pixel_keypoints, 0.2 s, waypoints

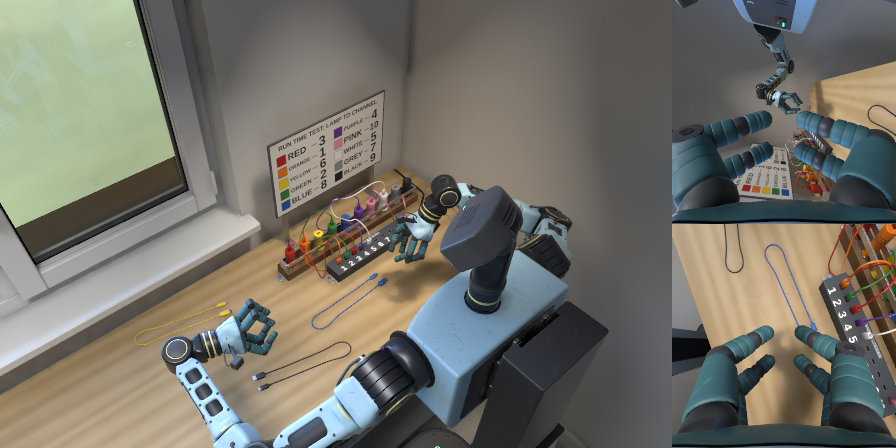R 176 81 1521, -46 74 49, -33 -66 68, 21, tips 19 -18 131, 19 19 131, -19 19 131, -19 -18 131. L -134 219 1260, 92 -29 26, 9 81 57, 20, tips 19 18 109, 19 -18 109, -19 -18 109, -19 18 109. Base. Camera 1294, -2 -71 -70

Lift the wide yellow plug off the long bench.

R587494500566548502561536498i500500500 L389670500442650498440636501t500499500i500500500m500500500r500499500 B496503461
